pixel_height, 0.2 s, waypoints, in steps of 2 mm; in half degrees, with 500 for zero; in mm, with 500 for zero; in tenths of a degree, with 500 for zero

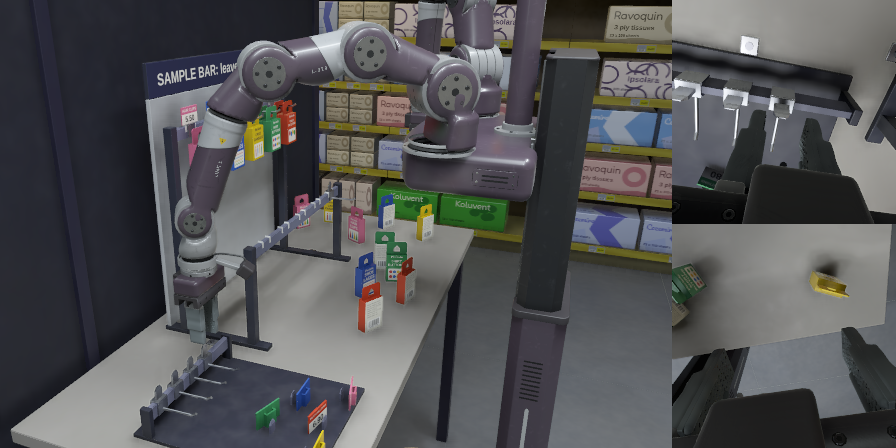R 239 401 1650, 0 100 0, 36 0 93, 94. L -237 570 972, 1 100 1, 35 -1 94, 31. Base. Camera 1480, 0 35 94, 100 -1 0

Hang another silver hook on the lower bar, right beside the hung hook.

R420154539500499500500 L201338448 B500500500
